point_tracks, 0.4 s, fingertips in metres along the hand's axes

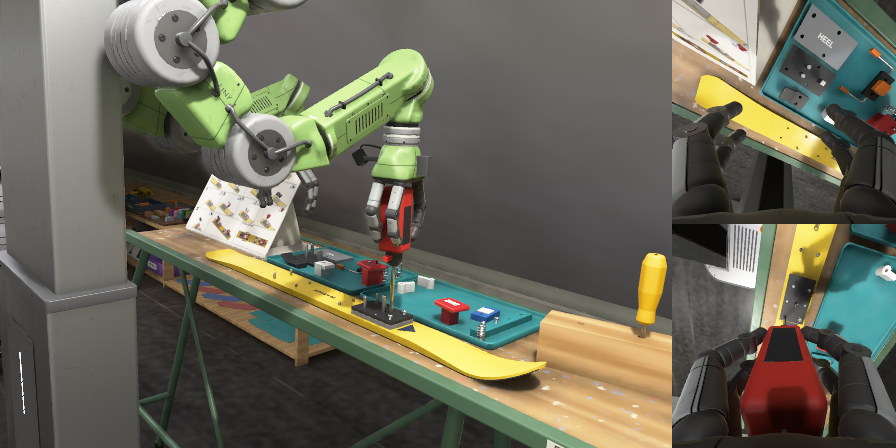R 99 17 986, -4 98 20, 56 -14 82, 35, tips 18 -25 146, 18 26 146, -18 26 146, -18 -24 146. L -115 -49 1397, -4 98 20, 94 11 -31, 94, tips 18 55 147, 18 -55 147, -18 -55 147, -18 55 147. Base. Camera 1249, 4 -98 -20
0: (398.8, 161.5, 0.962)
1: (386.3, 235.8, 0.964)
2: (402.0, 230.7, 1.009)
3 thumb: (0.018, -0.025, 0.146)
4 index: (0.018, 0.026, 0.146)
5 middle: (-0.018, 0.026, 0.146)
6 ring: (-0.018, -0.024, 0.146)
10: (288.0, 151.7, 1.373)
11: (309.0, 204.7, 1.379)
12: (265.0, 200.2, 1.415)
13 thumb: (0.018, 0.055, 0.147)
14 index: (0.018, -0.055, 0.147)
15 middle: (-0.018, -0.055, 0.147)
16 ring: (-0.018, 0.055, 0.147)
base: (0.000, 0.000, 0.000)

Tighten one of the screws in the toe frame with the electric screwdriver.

0: (398.7, 163.9, 0.963)
1: (388.2, 237.3, 0.971)
2: (399.7, 233.4, 1.004)
3 thumb: (0.019, 0.010, 0.128)
4 index: (0.019, -0.023, 0.117)
5 middle: (-0.017, -0.023, 0.116)
6 ring: (-0.017, 0.023, 0.118)
10: (288.0, 151.7, 1.373)
11: (309.1, 204.7, 1.379)
12: (264.9, 200.2, 1.415)
13 thumb: (0.018, 0.055, 0.146)
